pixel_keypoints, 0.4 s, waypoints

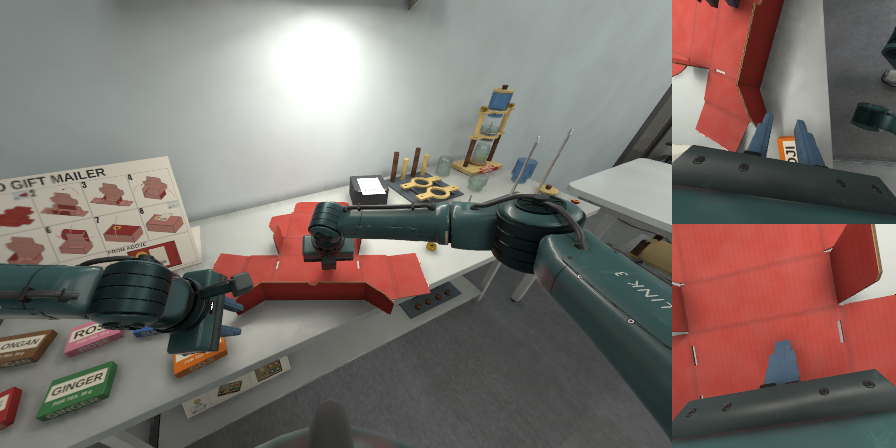R -19 102 630, -2 50 86, 100 -3 4, 0. L -186 174 447, 16 47 87, 10 87 -49, 30. Base. Camera 476, 0 -80 -60

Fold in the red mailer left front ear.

R491532511487563508498562508 L366644588404678568405637566 B500500500
